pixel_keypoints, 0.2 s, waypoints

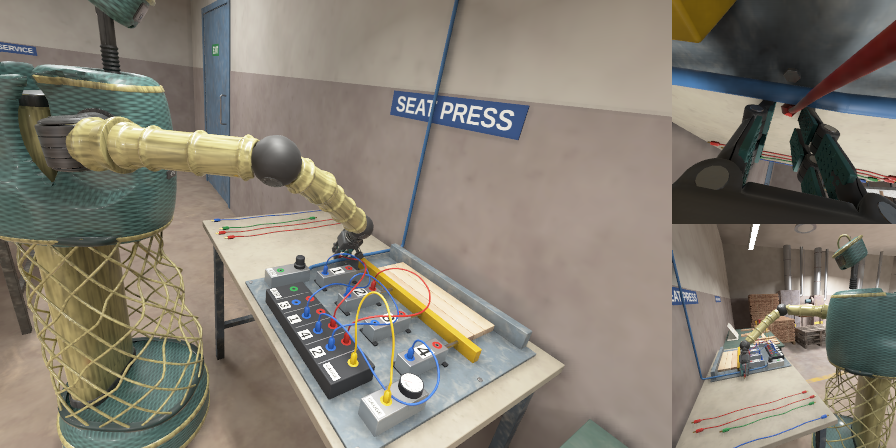R 16 114 1346, -31 45 83, -93 2 -36, 28. Base. Camera 649, 12 -92 -38

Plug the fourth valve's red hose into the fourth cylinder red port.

R513522500505540496501541503 B500500500
